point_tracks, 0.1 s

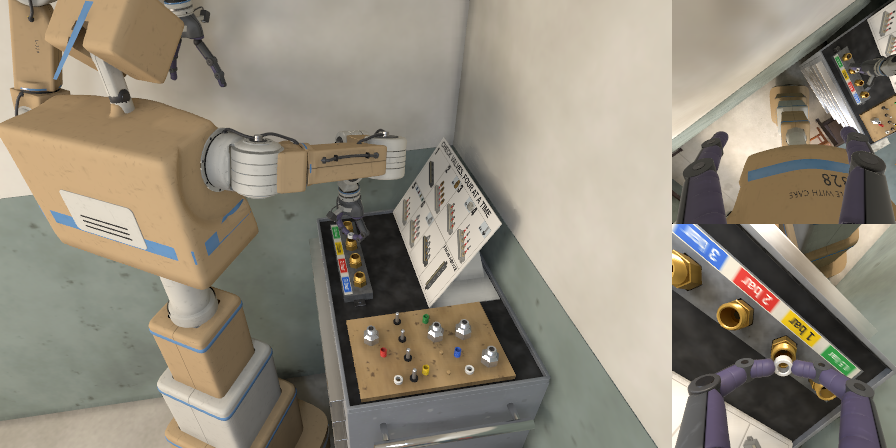R 45 39 1351, 5 78 62, -71 -41 57, 15, tips 0 -17 130, 0 15 130. L -341 -358 1123, 6 78 63, 91 22 -36, 126, tips 0 75 146, 0 -74 147. Base. Camera 941, -6 -78 -63
0: (348.8, 203.3, 1.276)
1: (354.5, 238.8, 1.341)
2: (345.9, 233.7, 1.361)
3: (0.000, -0.017, 0.130)
4: (0.000, 0.015, 0.130)
10: (183.1, 25.6, 1.048)
11: (220.4, 80.1, 1.097)
12: (172.7, 73.7, 1.149)
13: (0.000, 0.075, 0.146)
14: (0.000, -0.074, 0.147)
base: (0.000, 0.000, 0.000)

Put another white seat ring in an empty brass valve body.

0: (348.6, 204.7, 1.278)
1: (352.6, 238.7, 1.347)
2: (347.6, 235.8, 1.359)
3: (0.000, -0.014, 0.128)
4: (0.000, 0.011, 0.129)
10: (183.0, 25.6, 1.048)
11: (220.4, 80.2, 1.097)
12: (172.7, 73.8, 1.149)
